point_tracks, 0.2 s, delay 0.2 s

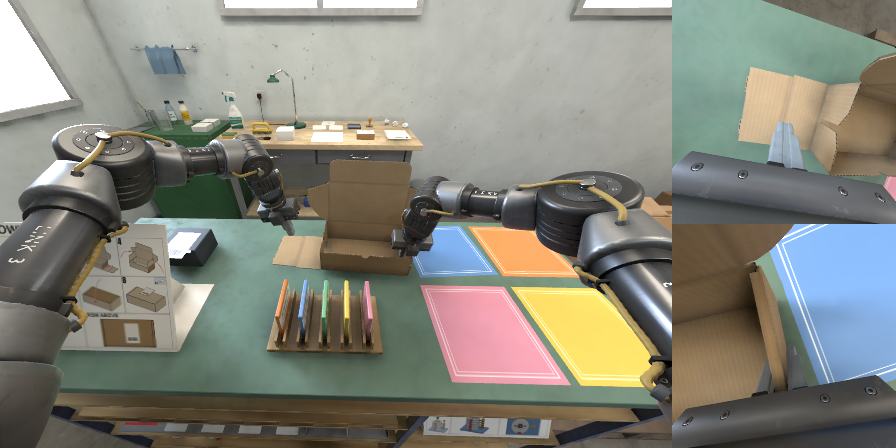R 228 100 750, 4 54 84, 100 5 -8, 9. L -147 24 729, 21 67 71, 98 -10 -20, 0. Base. Head 6 38. Camera 561, 0 -79 -61
0: (412.3, 235.2, 0.649)
1: (398.8, 252.8, 0.751)
2: (407.6, 253.3, 0.749)
10: (274.9, 203.3, 0.643)
11: (292.7, 230.0, 0.727)
12: (286.9, 230.6, 0.731)
base: (0.000, 0.000, 0.000)
head: (0.104, 0.664)

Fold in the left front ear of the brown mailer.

0: (411.8, 239.0, 0.657)
1: (400.1, 255.3, 0.759)
2: (406.2, 255.7, 0.758)
10: (249.0, 212.5, 0.680)
11: (271.3, 237.5, 0.757)
12: (266.1, 238.4, 0.762)
